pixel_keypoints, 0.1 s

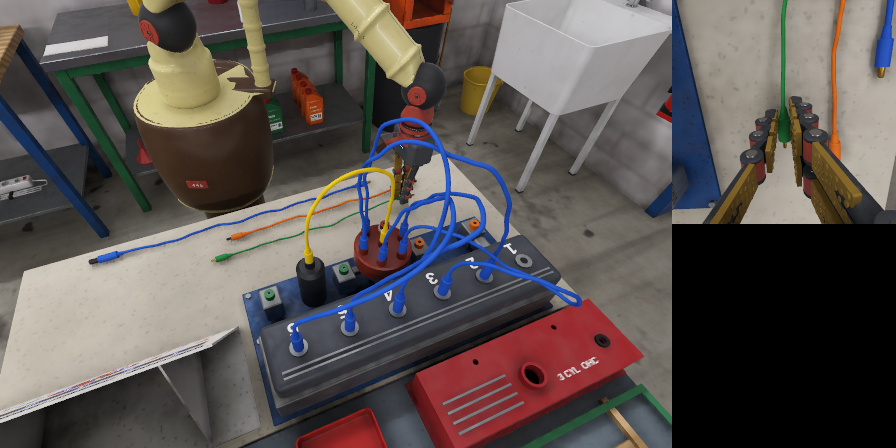R 163 -73 865, 0 66 75, -35 -70 62, 11. Base. Camera 659, -2 -65 -76

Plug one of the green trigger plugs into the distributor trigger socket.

R579374467566443466561435457 B500500500
